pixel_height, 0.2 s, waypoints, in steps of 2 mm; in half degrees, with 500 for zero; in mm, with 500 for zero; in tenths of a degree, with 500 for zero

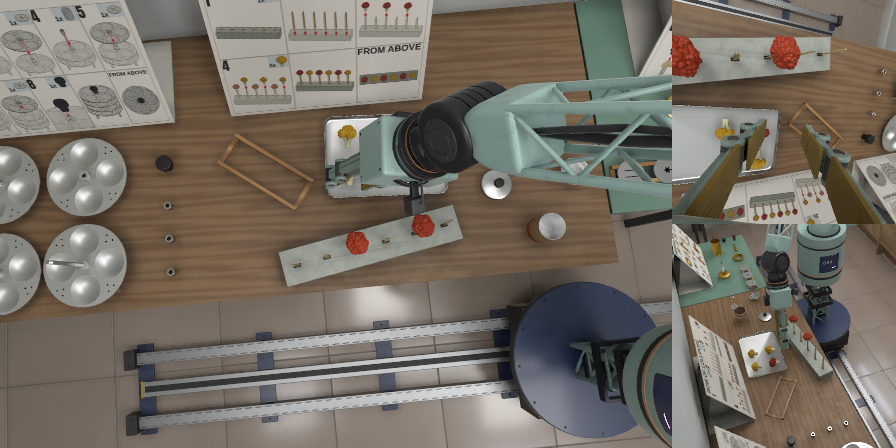R 27 828 193, -36 93 4, -93 -36 -3, 58. Base. Camera 1807, 0 99 13, 100 0 0

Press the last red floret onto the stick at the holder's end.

R349169481487497489500 B501500500
